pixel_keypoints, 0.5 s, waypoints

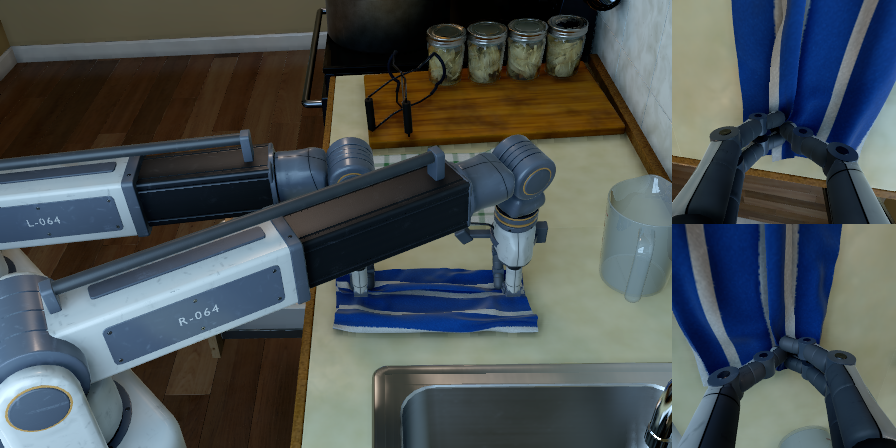R 265 93 1095, 9 69 72, 3 -73 69, 0, tips 0 -5 143, 12 3 144, -12 7 145. L 41 97 1113, 9 70 71, -2 72 -70, 0, tips 0 4 143, 12 -7 146, -12 -5 145. Camera 1693, -7 -79 -61

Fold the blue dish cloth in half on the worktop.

R675512501669598501668583501t500506497i500496498m500492497 L521514501526599501526584501t500492496i500509496m500505498
